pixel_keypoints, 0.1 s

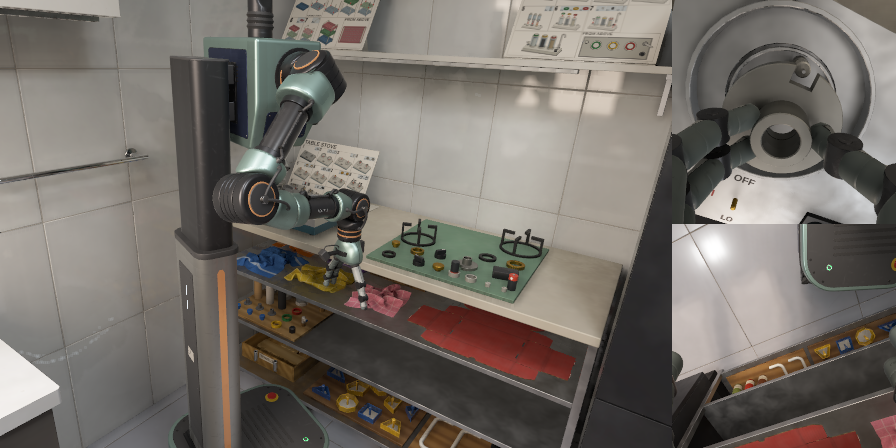R 26 173 1215, -4 94 34, -57 -31 76, 126, tips 0 -75 146, 12 74 147, -12 74 147. L -259 -206 2047, -5 94 34, 97 13 -20, 29, tips 0 23 145, 12 -23 146, -12 -23 147. Base. Camera 1446, 5 -94 -34

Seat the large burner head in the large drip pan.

Ri500500500m500500500 L440389501443430501436429500t500489497i500508498m500509498 B500500500
